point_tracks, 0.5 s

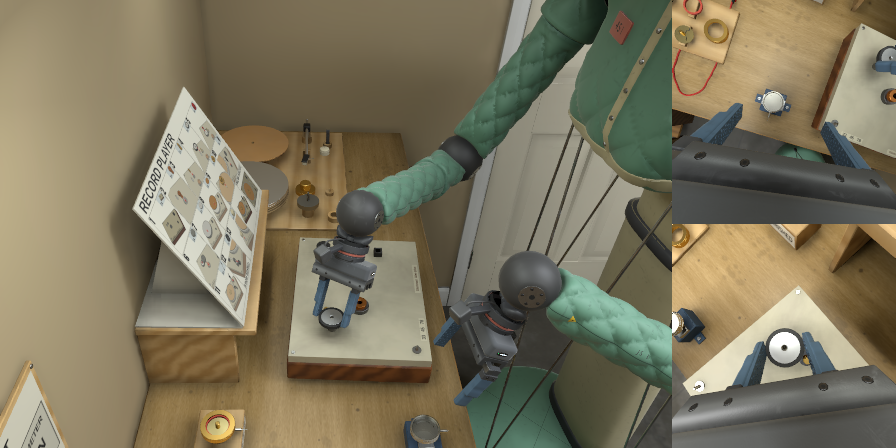R -8 177 1150, -25 94 21, -88 -31 35, 51. L 191 237 975, -45 74 51, -14 -62 77, 110. Base. Camera 1790, 4 -78 -62
0: (346.7, 256.3, 1.125)
1: (347.0, 320.7, 1.137)
2: (315.0, 307.3, 1.162)
10: (493.5, 319.3, 0.914)
11: (440.2, 336.6, 1.025)
12: (463.1, 400.5, 0.925)
base: (0.000, 0.000, 0.000)

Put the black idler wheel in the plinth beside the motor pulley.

0: (346.8, 255.8, 1.126)
1: (344.8, 319.2, 1.140)
2: (317.3, 307.7, 1.162)
10: (493.5, 319.0, 0.914)
11: (440.2, 336.4, 1.025)
12: (463.1, 400.2, 0.925)
